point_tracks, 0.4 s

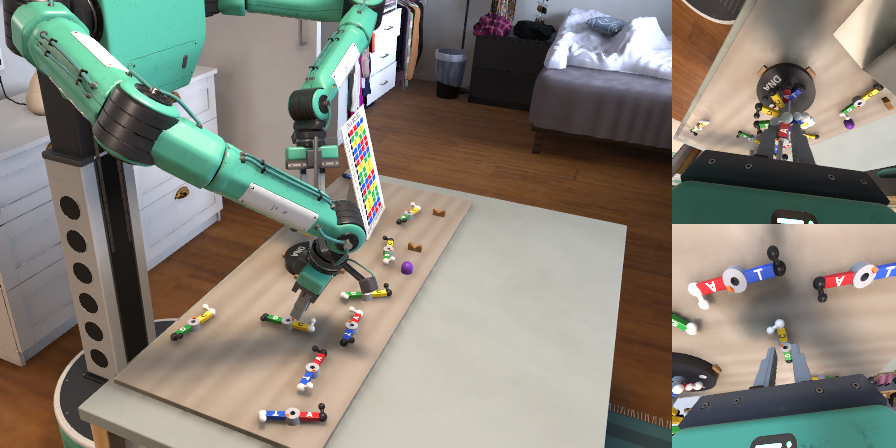R -67 158 1186, -38 74 56, -36 43 -82, 21. L -49 -49 1381, 4 99 12, 98 -6 18, 21. Base. Camera 770, 3 -88 -48
0: (323.1, 262.1, 1.119)
1: (304.1, 301.1, 1.203)
2: (295.2, 313.0, 1.169)
10: (310.0, 145.7, 1.366)
11: (321.8, 200.2, 1.384)
12: (303.3, 201.3, 1.377)
base: (0.000, 0.000, 0.000)

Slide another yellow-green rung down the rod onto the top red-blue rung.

0: (323.2, 262.2, 1.119)
1: (304.2, 301.1, 1.203)
2: (295.2, 313.0, 1.169)
10: (306.2, 129.1, 1.351)
11: (318.0, 184.5, 1.368)
12: (299.2, 185.4, 1.361)
